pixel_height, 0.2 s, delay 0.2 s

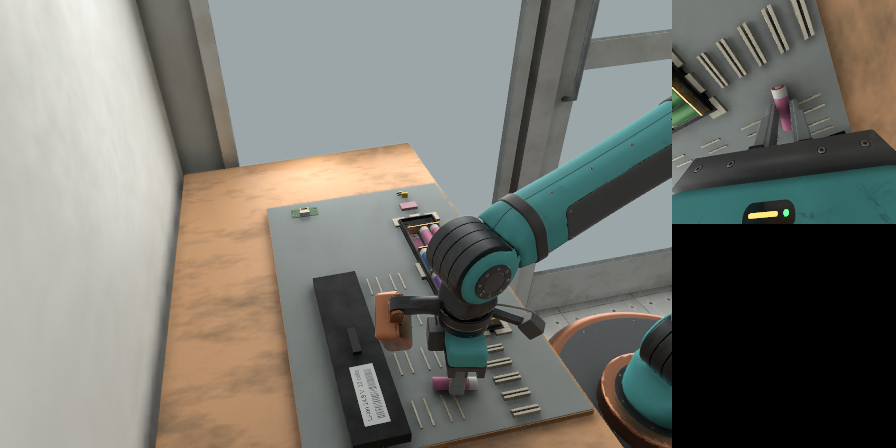R 138 615 459, 0 100 0, -6 0 -100, 18. Camera 648, -3 58 81, 100 6 0

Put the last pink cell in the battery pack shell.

R454355062501489498497
